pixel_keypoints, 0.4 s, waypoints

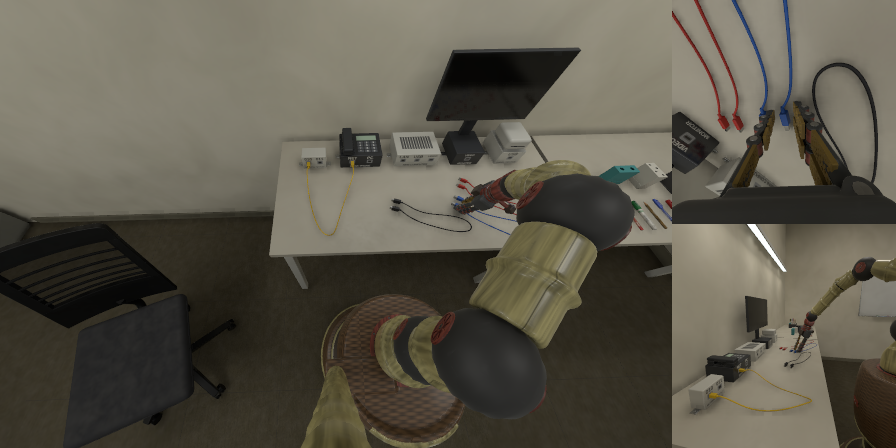R 527 -77 926, 0 14 99, -60 79 -11, 30. Base. Camera 806, 0 -48 -88

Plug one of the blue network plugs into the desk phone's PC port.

R643460508627468506624474509 B500500500
